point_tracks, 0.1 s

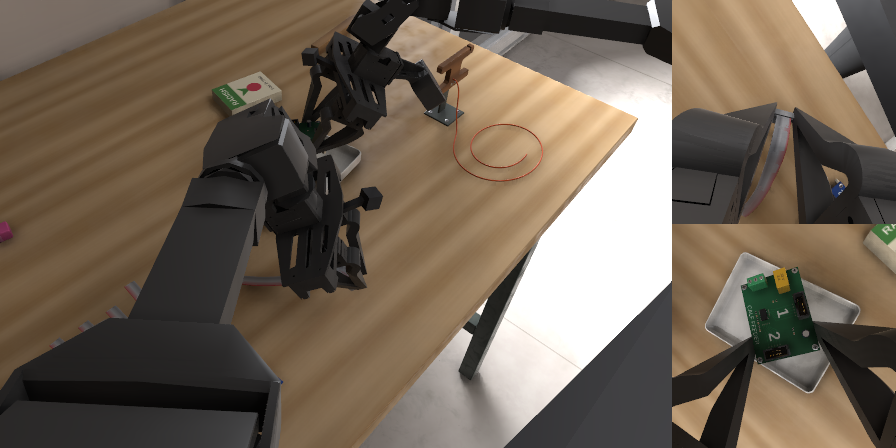R -28 -114 723, -52 63 58, -16 -73 66, 54. L 20 53 592, 41 62 67, -3 74 -67, 16. Camera 530, 3 -66 -75
0: (365.0, 56.3, 0.653)
1: (317.0, 151.7, 0.698)
2: (309.2, 114.8, 0.747)
10: (301.3, 199.7, 0.511)
11: (353.9, 289.2, 0.579)
12: (354.1, 261.0, 0.604)

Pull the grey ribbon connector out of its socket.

0: (364.6, 56.1, 0.653)
1: (315.4, 148.5, 0.702)
2: (308.9, 116.5, 0.744)
10: (301.8, 200.5, 0.513)
11: (354.3, 285.7, 0.584)
12: (354.4, 265.3, 0.602)
